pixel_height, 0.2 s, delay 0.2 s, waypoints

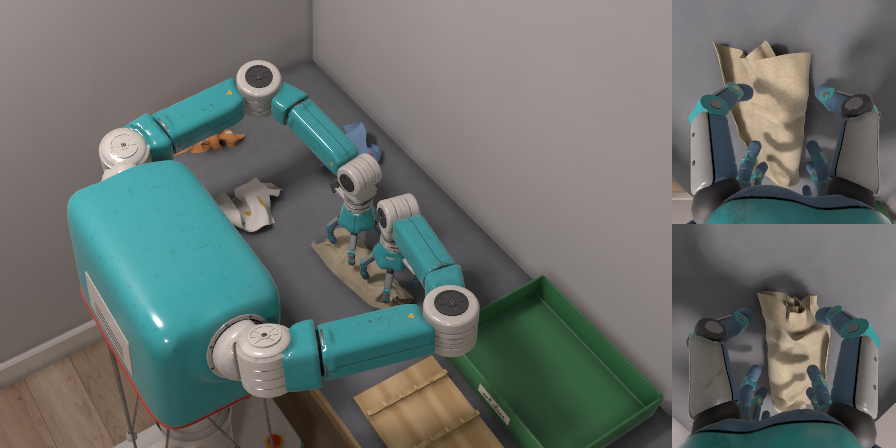R 142 1442 1086, -1 100 1, -98 -1 19, 88, tips 0 -50 123, 51 0 123, 0 51 123, -50 0 123. L 71 1441 1184, 1 100 -1, 20 1 98, 87, tips 0 51 123, 50 0 123, 0 -50 123, -50 0 123. Base. Camera 1484, 1 76 65, 100 -2 0

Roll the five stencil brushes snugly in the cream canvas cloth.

R388277046500500500501t500500500i500500500m500500500r500500500 L355241047500500500501t500500500i500500499m500500500r500500500 B500500500
